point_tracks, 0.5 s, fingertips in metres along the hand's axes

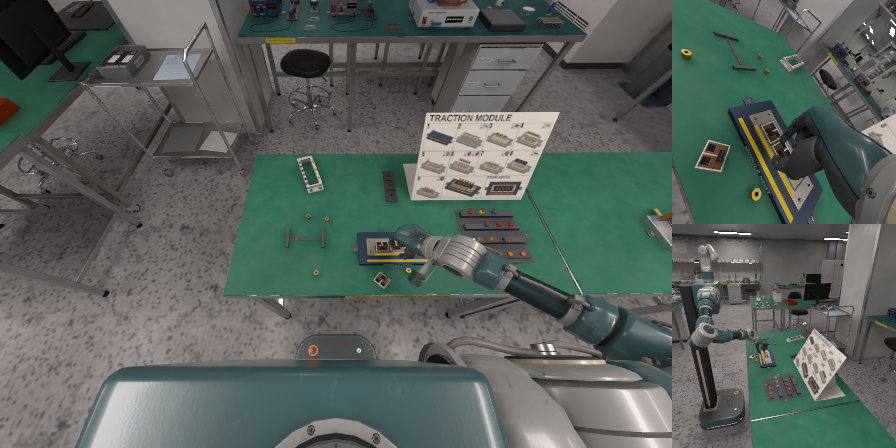R 186 78 678, -4 42 91, -56 -76 33, 12, tips 15 28 124, 16 65 126, 7 44 74, -10 41 66, -21 39 59. Base. Head 0 60. Camera 690, 0 -50 -87
0: (409.9, 234.1, 0.569)
1: (399.8, 253.0, 0.673)
2: (393.1, 244.7, 0.683)
3 thumb: (0.015, 0.028, 0.124)
4 index: (0.016, 0.065, 0.126)
5 middle: (0.007, 0.044, 0.074)
6 ring: (-0.010, 0.041, 0.066)
7 little: (-0.021, 0.039, 0.059)
base: (0.000, 0.000, 0.000)
head: (0.002, 1.050)

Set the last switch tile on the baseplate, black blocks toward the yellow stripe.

0: (409.5, 238.0, 0.564)
1: (399.6, 256.3, 0.668)
2: (390.3, 250.5, 0.674)
3 thumb: (0.015, 0.027, 0.124)
